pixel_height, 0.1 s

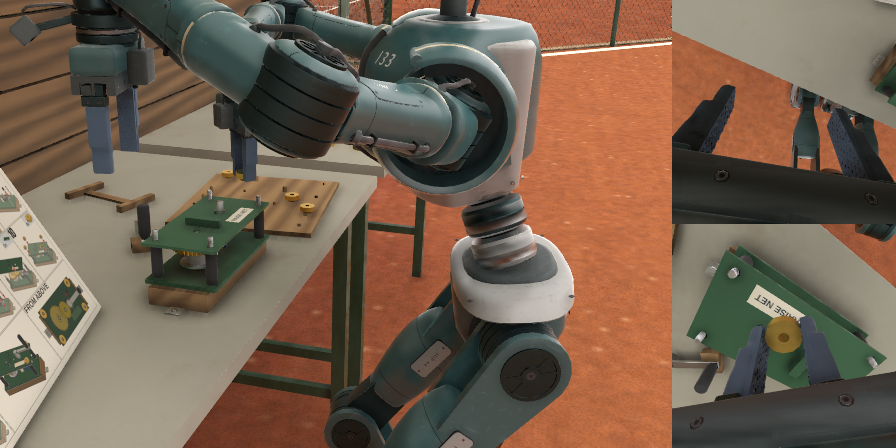R -143 380 1248, 0 100 1, 52 1 -85, 28. L -240 242 859, 0 100 0, 6 0 100, 80. Base. Camera 559, 1 35 94, 100 -2 0

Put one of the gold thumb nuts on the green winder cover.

R233178178500481500490 L116150317500500500500 B500500500
